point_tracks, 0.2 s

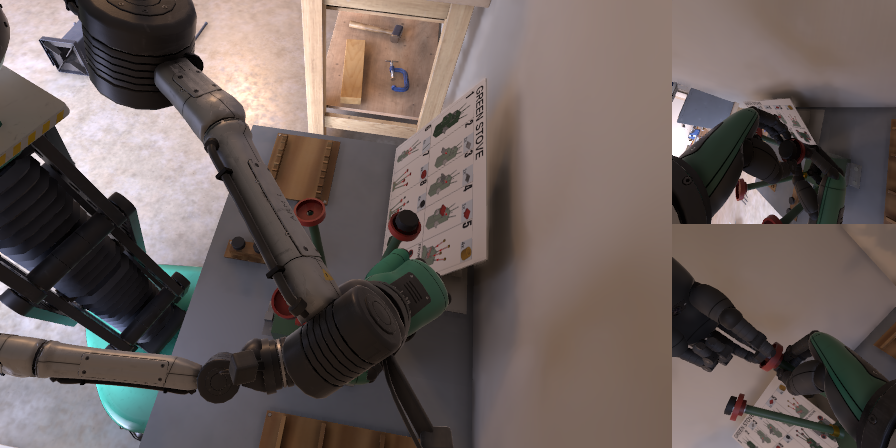R 68 113 555, 64 -68 34, 75 65 -12, 0, tips 17 49 121, 24 54 126, 6 45 120, -10 43 56, -22 42 51. L 69 108 500, -15 34 93, -82 49 -31, 31, tips 15 -24 124, 24 -70 125, 6 -70 125, -10 -40 66, -21 -39 60. Base. Camera 883, 2 -49 -87
0: (327.3, 385.1, 0.514)
1: (381.6, 304.7, 0.556)
2: (393.4, 315.1, 0.553)
3: (0.017, 0.049, 0.121)
4: (0.024, 0.054, 0.126)
5: (0.006, 0.045, 0.120)
6: (-0.010, 0.043, 0.056)
7: (-0.022, 0.042, 0.051)
10: (429.8, 296.3, 0.389)
11: (376.5, 327.4, 0.492)
12: (410.2, 303.2, 0.508)
13: (0.015, -0.024, 0.124)
14: (0.024, -0.070, 0.125)
15: (0.006, -0.070, 0.125)
16: (-0.010, -0.040, 0.066)
17: (-0.021, -0.039, 0.060)
base: (0.000, 0.000, 0.000)

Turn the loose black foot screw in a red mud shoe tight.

0: (321.1, 394.2, 0.510)
1: (377.3, 313.4, 0.552)
2: (389.1, 324.1, 0.550)
3: (0.020, 0.081, 0.100)
4: (0.019, 0.031, 0.114)
5: (0.005, 0.036, 0.114)
10: (426.7, 298.6, 0.387)
11: (374.6, 328.5, 0.491)
12: (408.6, 304.3, 0.507)
16: (-0.010, -0.040, 0.065)
